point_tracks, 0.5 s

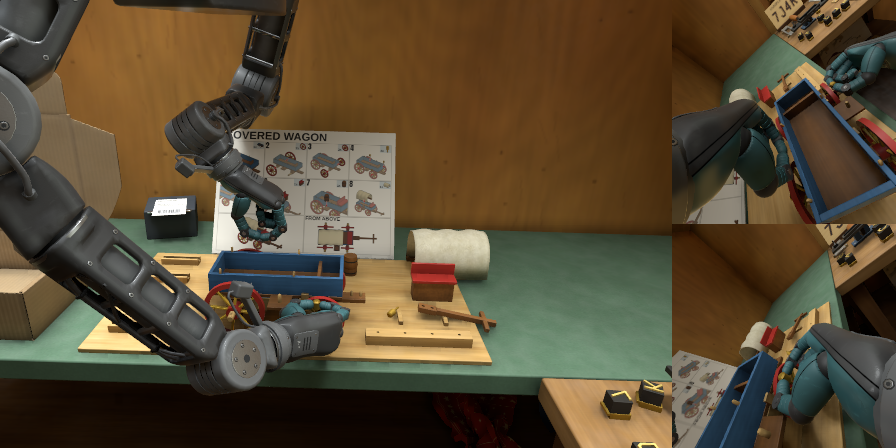R -30 129 775, -2 -19 98, 99 13 5, 2, tips 18 34 107, 19 57 108, 7 45 66, -10 42 58. L -132 31 864, -3 90 44, -100 -3 0, 0, tips 17 -40 106, 20 -51 107, 7 -44 68, -10 -42 60. Base. Camera 1308, 3 -93 -37
0: (314.8, 334.7, 0.657)
1: (309.6, 302.7, 0.774)
2: (323.0, 304.4, 0.775)
3: (0.018, 0.034, 0.107)
4: (0.019, 0.057, 0.108)
5: (0.007, 0.045, 0.066)
6: (-0.010, 0.042, 0.058)
10: (258.6, 177.4, 0.811)
11: (255.6, 240.4, 0.864)
12: (266.8, 240.8, 0.864)
13: (0.017, -0.040, 0.106)
14: (0.020, -0.051, 0.107)
15: (0.007, -0.044, 0.068)
16: (-0.010, -0.042, 0.060)
base: (0.000, 0.000, 0.000)

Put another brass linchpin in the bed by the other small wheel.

0: (317.6, 340.8, 0.652)
1: (313.4, 306.9, 0.770)
2: (325.8, 308.4, 0.770)
3: (0.019, 0.041, 0.103)
4: (0.020, 0.051, 0.105)
5: (0.007, 0.045, 0.064)
6: (-0.010, 0.043, 0.057)
10: (258.4, 183.9, 0.815)
11: (255.4, 246.2, 0.868)
12: (266.8, 246.6, 0.868)
13: (0.017, -0.041, 0.105)
14: (0.019, -0.049, 0.106)
15: (0.007, -0.044, 0.067)
